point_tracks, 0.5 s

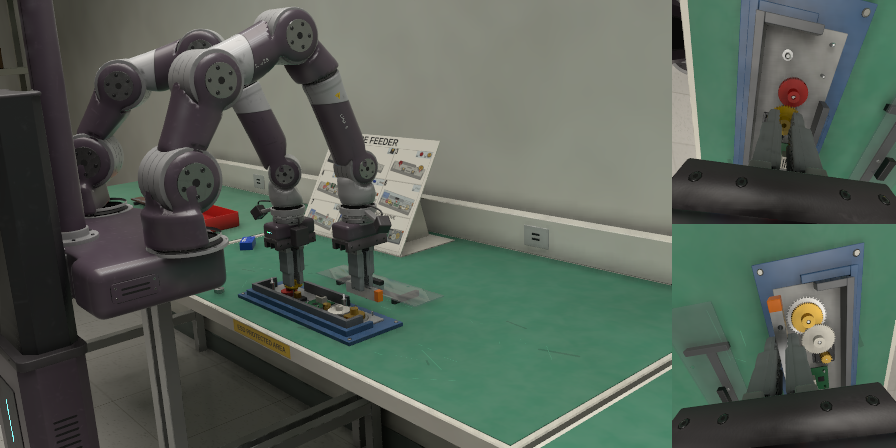R 50 111 1419, 6 97 24, -78 20 -59, 11. L -88 112 1529, 6 97 24, 78 -19 59, 13. Base. Camera 527, -6 -97 -24
0: (357.7, 220.3, 1.390)
1: (367.2, 279.3, 1.428)
2: (354.9, 283.3, 1.410)
10: (287.8, 220.8, 1.501)
11: (298.5, 275.7, 1.539)
12: (285.5, 279.4, 1.520)
base: (0.000, 0.000, 0.000)

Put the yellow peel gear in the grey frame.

0: (357.7, 220.2, 1.389)
1: (365.1, 280.0, 1.425)
2: (357.1, 282.6, 1.413)
10: (288.2, 222.6, 1.502)
11: (296.5, 278.0, 1.537)
12: (288.5, 280.3, 1.525)
